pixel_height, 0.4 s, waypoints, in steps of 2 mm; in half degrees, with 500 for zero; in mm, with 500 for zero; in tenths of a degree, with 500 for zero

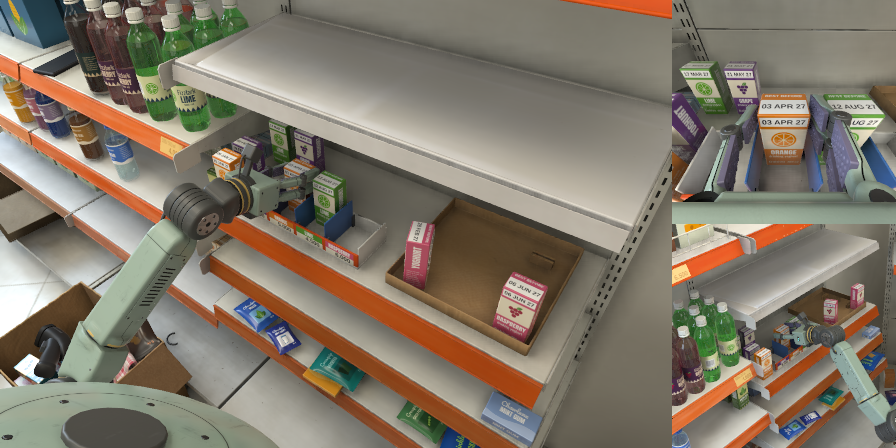R -96 557 769, 58 29 76, 79 0 -61, 58. Base. Camera 1417, -2 67 75, 100 4 0

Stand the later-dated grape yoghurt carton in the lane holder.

R280172441500501500503
